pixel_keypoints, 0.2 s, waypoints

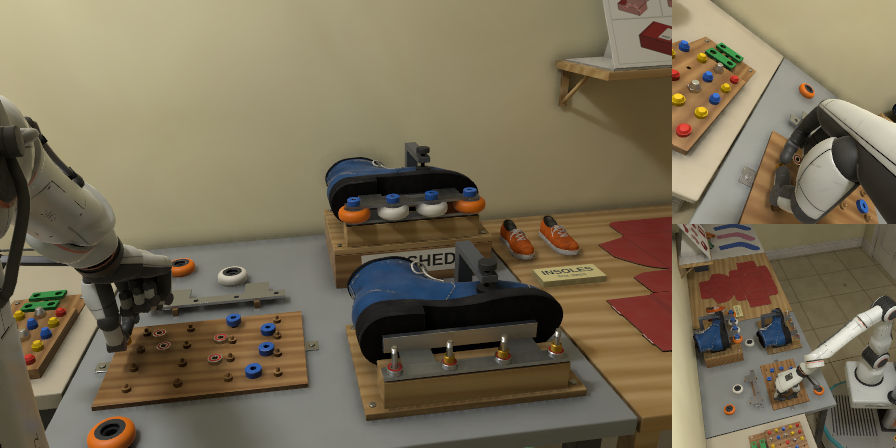R -324 181 877, 5 92 39, -2 -38 92, 0, tips 24 51 155, 27 78 157, 9 64 89, -14 60 80, -31 59 73. Base. Camera 516, -5 -92 -38

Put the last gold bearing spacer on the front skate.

R292555479305665480309654480t501510495i501491495m500501499r500501499l500500500 B500500500
